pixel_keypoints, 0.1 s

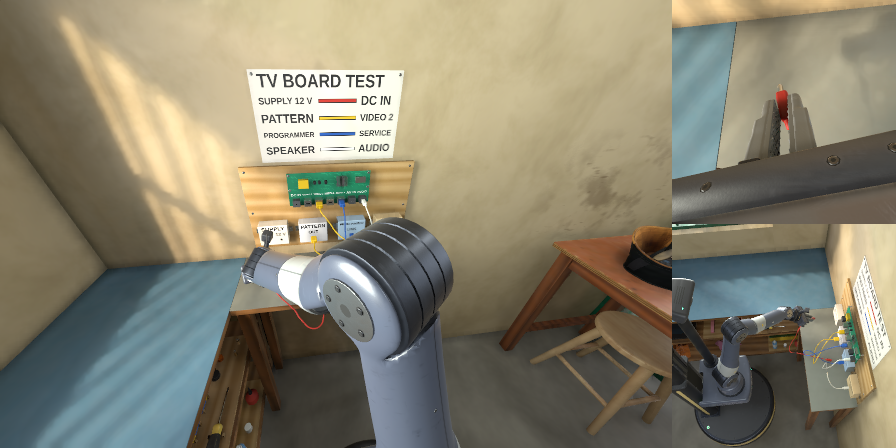R -214 144 686, -27 24 93, 92 -22 32, 11. Base. Head -8 32. Camera 1358, 0 -85 -53

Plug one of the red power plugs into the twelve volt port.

R417552525420555531428554523 B500500500
